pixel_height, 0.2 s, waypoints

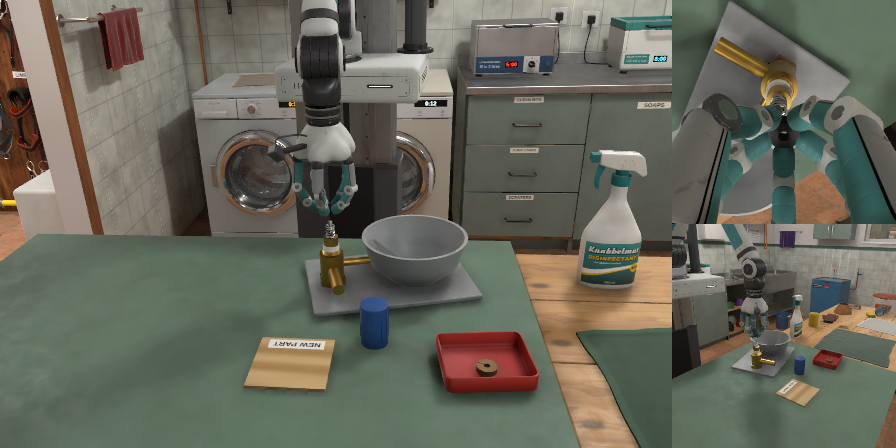R -32 399 966, 0 100 0, 25 0 97, 19, tips 0 -18 146, 17 -5 145, 10 14 145, -11 14 145, -16 -6 145. Base. Camera 568, -2 41 91, 100 4 0

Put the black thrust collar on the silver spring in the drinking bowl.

R328207165500500500486t500506497i490502495m494492495r506491495l510504494 B499500500
